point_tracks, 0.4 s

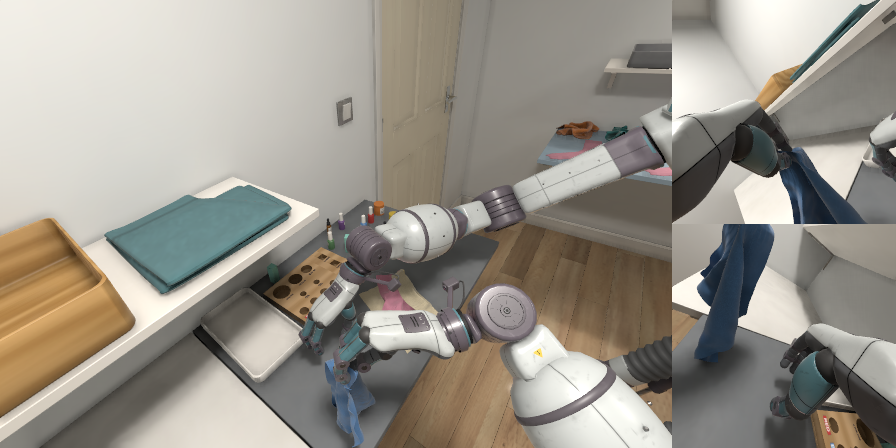R -10 285 777, 1 85 53, -85 28 -44, 55, tips 21 20 153, 30 96 154, 6 96 154. L 23 241 528, -56 73 39, 82 40 42, 0, tips 22 -53 153, 30 -70 156, 5 -66 154. Base. Camera 755, -9 -82 -57
0: (330.0, 303.6, 0.713)
1: (343.7, 331.6, 0.793)
2: (317.7, 345.0, 0.760)
3: (0.021, 0.020, 0.153)
4: (0.030, 0.096, 0.154)
5: (0.006, 0.096, 0.154)
10: (393.9, 322.5, 0.481)
11: (353.6, 367.2, 0.532)
12: (344.1, 364.7, 0.523)
13: (0.022, -0.053, 0.153)
14: (0.030, -0.070, 0.156)
15: (0.005, -0.066, 0.154)
base: (0.000, 0.000, 0.000)

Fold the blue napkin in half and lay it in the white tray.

0: (327.8, 287.7, 0.737)
1: (334.0, 321.4, 0.809)
2: (308.7, 330.9, 0.768)
4: (0.030, 0.097, 0.155)
5: (0.006, 0.095, 0.154)
10: (391.9, 288.5, 0.504)
11: (350.4, 339.4, 0.539)
12: (342.0, 336.9, 0.529)
13: (0.023, -0.064, 0.148)
14: (0.030, -0.059, 0.151)
15: (0.006, -0.064, 0.153)
